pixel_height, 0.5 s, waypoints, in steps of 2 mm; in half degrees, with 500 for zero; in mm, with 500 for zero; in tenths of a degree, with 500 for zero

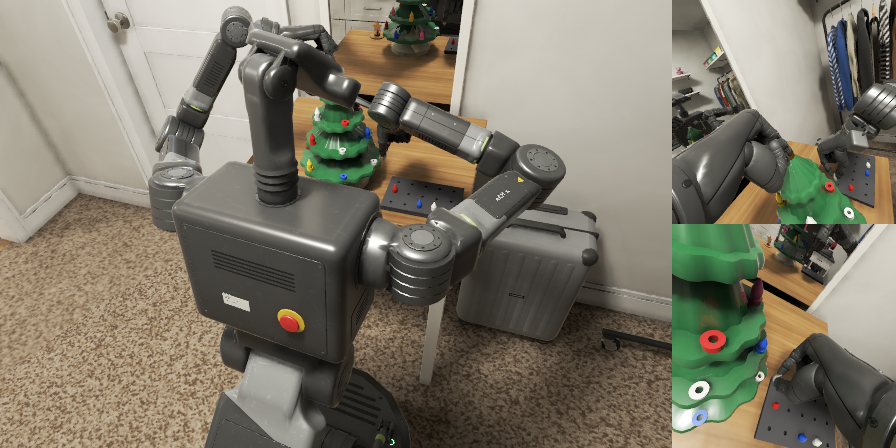R 77 674 935, -16 98 7, 44 0 90, 0, tips 15 37 124, 16 55 125, 7 45 62, -10 43 56, -22 42 51. L -40 478 988, 56 81 -15, -79 47 -40, 0, tips 21 -44 80, 17 -51 125, 6 -44 74, -10 -40 66, -22 -39 60. Base. Camera 1596, -5 70 71, 100 7 0

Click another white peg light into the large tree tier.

R378149460502500499500t502512496i502489495m500500500r500500500l501499501 L331067559500500500500t499500500i499498500m500500500r500500500l500500500 B500500500
